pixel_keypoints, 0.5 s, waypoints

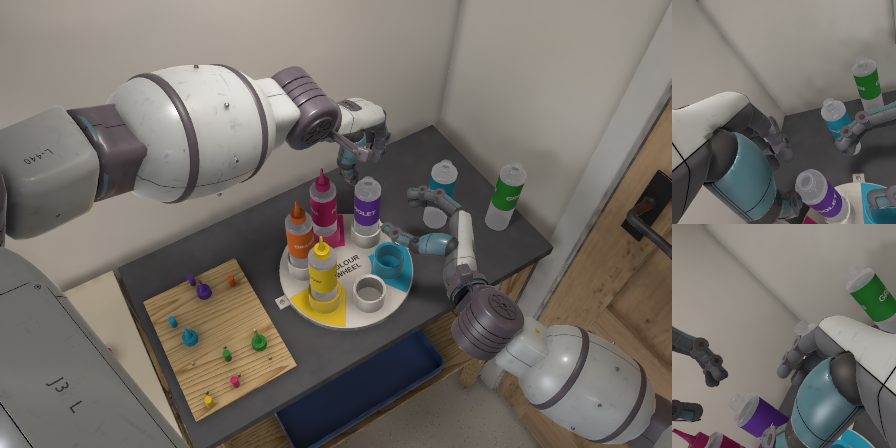R 121 -17 1009, -78 -36 52, 61 -65 46, 63, tips 21 17 153, 34 99 154, 9 100 154. L 43 -102 976, 6 56 83, -53 72 -45, 35, tips 22 -30 153, 34 -86 155, 9 -86 154. Base. Camera 1757, -1 -59 -81

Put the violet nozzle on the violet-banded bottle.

R627521500553509499580461501t500500500i500500500m500501500 L458337453458433456474401457t500500500i500500500m500500500 B500500500
